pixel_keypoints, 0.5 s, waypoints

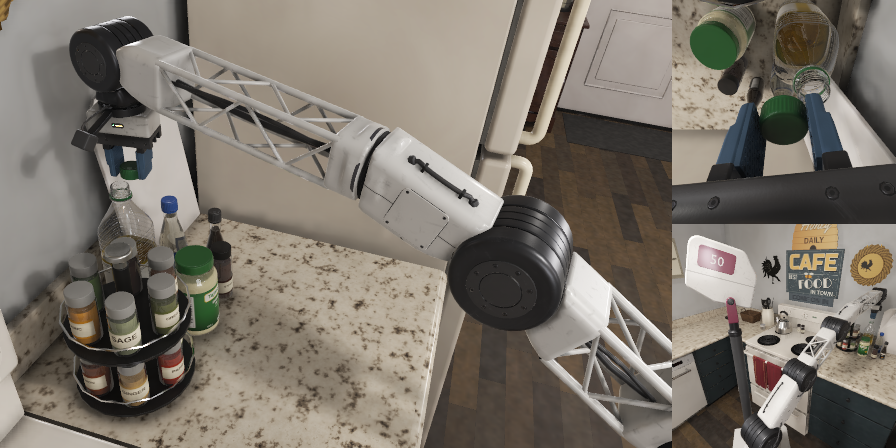R -338 -95 929, -9 81 58, -99 -12 1, 35. Camera 816, 9 -81 -58

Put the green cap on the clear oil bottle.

R271313508296416508268412507
